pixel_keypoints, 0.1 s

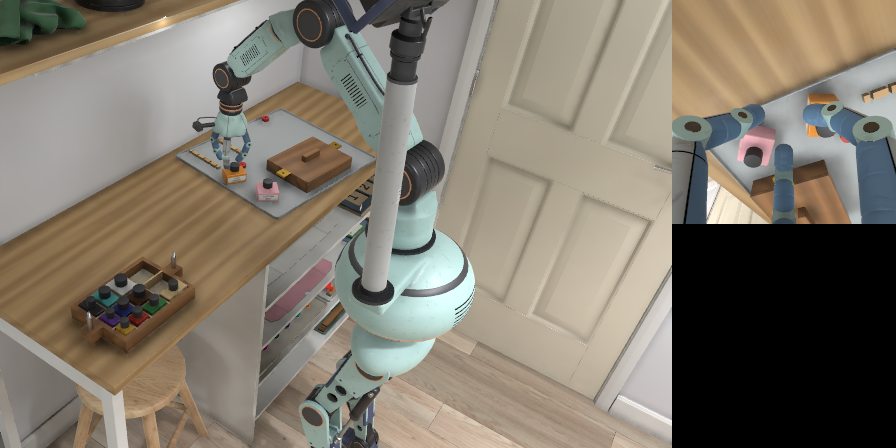R -295 -179 1818, -13 79 60, 5 -60 80, 39, tips 0 -27 147, 24 13 146, -24 13 146. Base. Camera 1115, 13 -79 -60

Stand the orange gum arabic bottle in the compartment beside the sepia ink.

R399334525395397527401385522t500501499i499500500m500500500
